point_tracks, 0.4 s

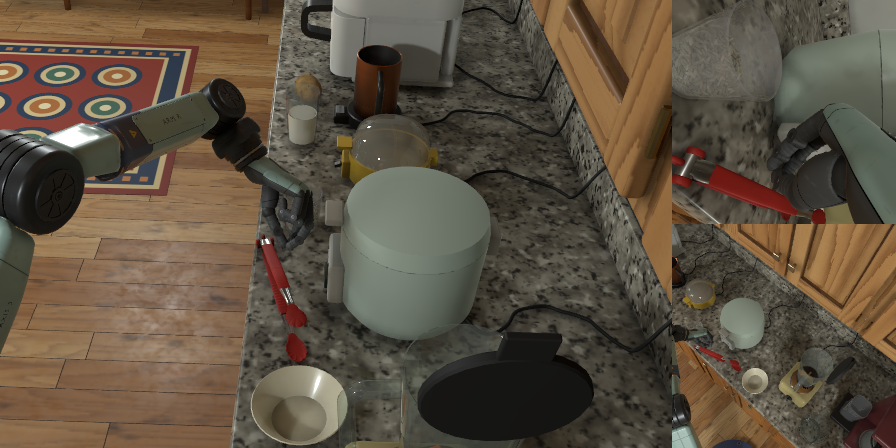R -80 28 1238, -2 100 8, 100 1 9, 0, tips 15 43 122, 24 53 126, 5 53 125, -10 42 58, -21 41 53. Camera 877, 6 -77 -64
0: (286.1, 165.4, 1.228)
1: (279.1, 240.3, 1.237)
2: (291.6, 240.4, 1.239)
3: (0.015, 0.043, 0.122)
4: (0.024, 0.053, 0.126)
5: (0.005, 0.053, 0.125)
6: (-0.010, 0.042, 0.058)
7: (-0.021, 0.041, 0.053)

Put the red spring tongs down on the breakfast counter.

0: (283.8, 166.5, 1.222)
1: (274.1, 241.7, 1.233)
2: (293.8, 241.5, 1.236)
3: (0.015, 0.029, 0.123)
4: (0.025, 0.066, 0.126)
5: (0.005, 0.065, 0.126)
6: (-0.010, 0.041, 0.063)
7: (-0.022, 0.041, 0.055)
